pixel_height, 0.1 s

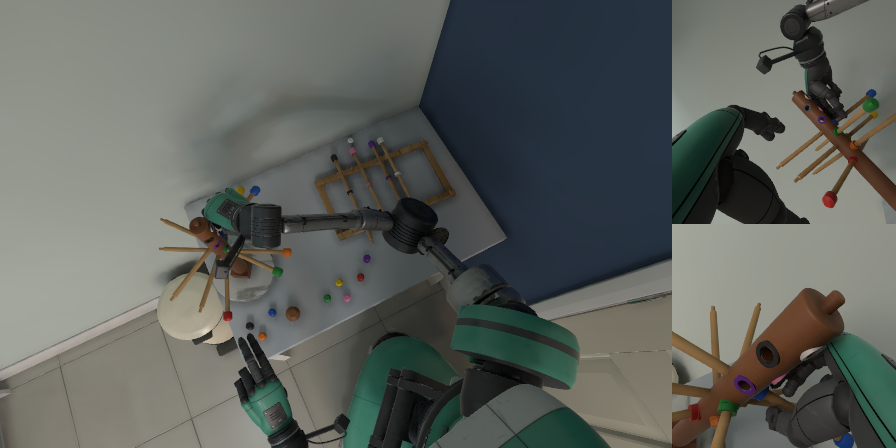R -244 799 285, -14 99 9, -82 -16 55, 16, tips 15 31 124, 24 63 126, 6 62 125, -10 40 65, -21 39 59. L -169 828 17, -52 47 72, 12 87 -48, 96, tips 15 12 123, 23 -106 124, 6 -106 125, -10 -40 66, -22 -39 60. Base. Camera 1079, -1 94 34, 100 1 0

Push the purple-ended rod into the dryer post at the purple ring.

R226224283500500500501t500500500i500500500m500500500r500500501l500500500 L255357252t500500500i499500500m500500500r500500500l501500500
